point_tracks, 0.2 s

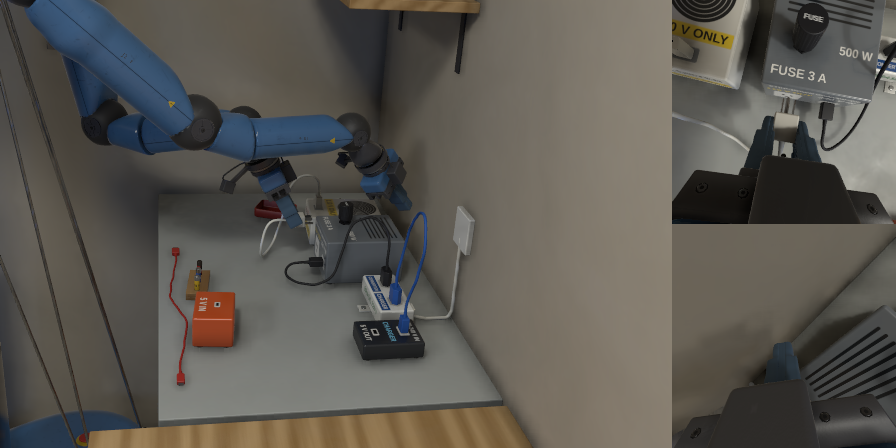R 141 -42 1760, 50 61 62, -35 79 -50, 0. L -89 -13 1732, 41 80 44, 19 40 -90, 25. Base. Camera 782, 7 -92 -39
0: (375.6, 165.7, 1.686)
1: (403.9, 199.1, 1.765)
2: (401.0, 206.6, 1.755)
10: (266.2, 168.3, 1.679)
11: (293.6, 220.8, 1.712)
12: (290.5, 212.4, 1.752)
base: (0.000, 0.000, 0.000)

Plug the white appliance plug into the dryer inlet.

0: (375.3, 169.6, 1.690)
1: (403.6, 202.8, 1.769)
2: (400.7, 210.3, 1.759)
10: (266.7, 174.3, 1.683)
11: (293.2, 224.2, 1.727)
12: (291.7, 220.3, 1.745)
